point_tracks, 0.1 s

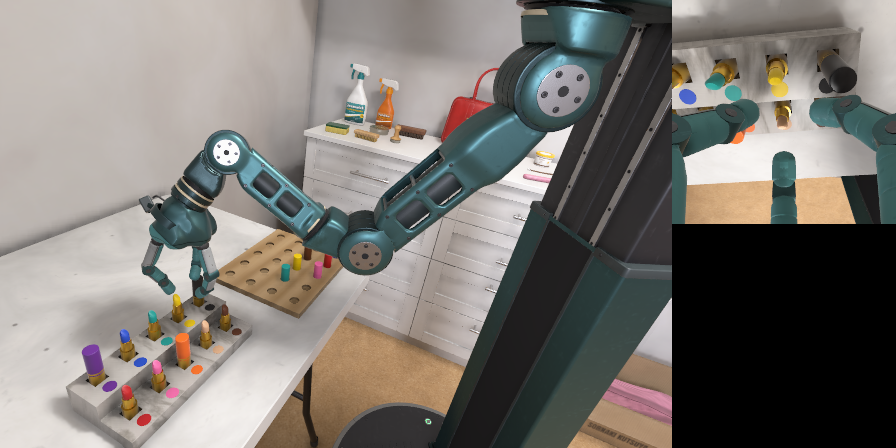R -257 102 629, -13 88 45, 86 -13 49, 42, tips 0 -29 152, 25 15 153, -26 15 152. Base. Camera 551, 12 -88 -46
0: (183.2, 220.5, 0.575)
1: (167.9, 285.4, 0.614)
2: (205.7, 278.1, 0.644)
3: (0.000, -0.029, 0.152)
4: (0.025, 0.015, 0.153)
5: (-0.026, 0.015, 0.152)
base: (0.000, 0.000, 0.000)

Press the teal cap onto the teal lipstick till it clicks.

0: (210.2, 212.9, 0.617)
1: (195.0, 274.3, 0.656)
2: (229.3, 267.6, 0.687)
3: (0.000, -0.028, 0.152)
4: (0.025, 0.015, 0.152)
5: (-0.025, 0.015, 0.152)
